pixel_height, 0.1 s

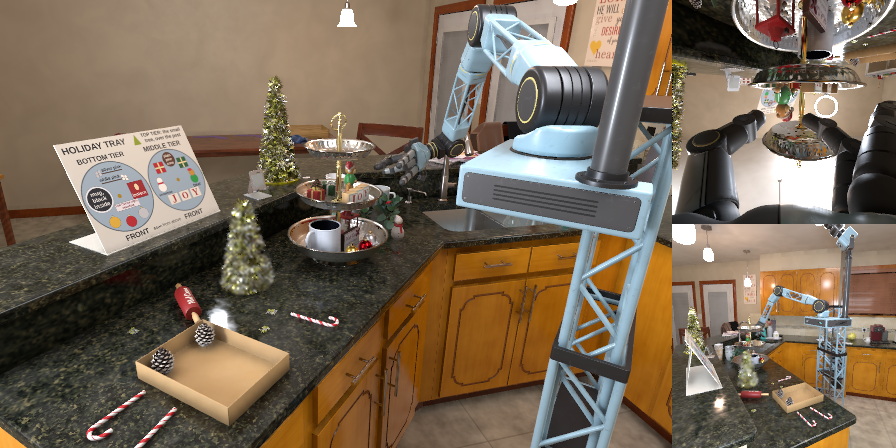R 179 383 1600, -91 28 -30, 30 -4 -95, 50, tips 0 -38 176, 30 120 161, 0 35 178, -30 122 159. Base. Camera 681, 1 35 94, 100 -1 0

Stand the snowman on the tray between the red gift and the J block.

R396172279503529500499t500500500i500503497m500500500r500503498 B500500500
